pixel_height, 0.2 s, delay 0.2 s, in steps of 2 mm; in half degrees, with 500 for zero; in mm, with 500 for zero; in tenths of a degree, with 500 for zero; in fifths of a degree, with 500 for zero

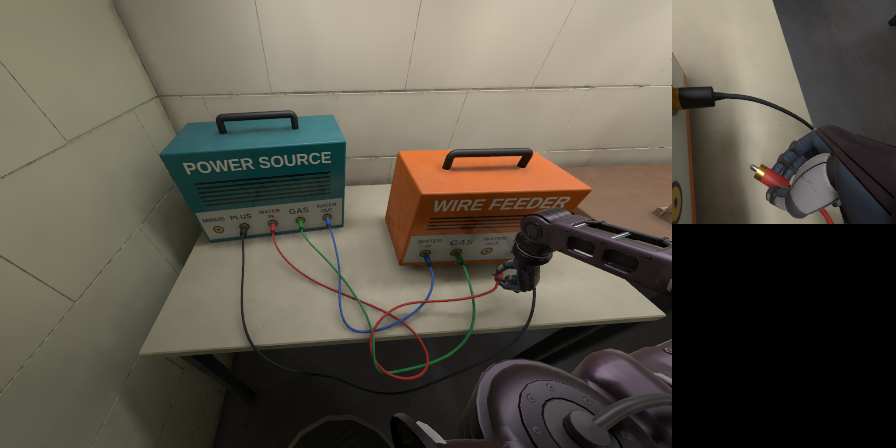R 426 503 332, -29 87 40, 58 49 -65, 10, tips 13 28 104, 19 51 105, 6 50 105, -8 35 48, -18 34 43. Base. Head -24 43. Camera 1362, 0 68 73, 100 0 0

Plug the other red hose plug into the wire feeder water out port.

R501274432514467487490t502519493i499491497m499490495r499501500l500500500 B500500500 E500501
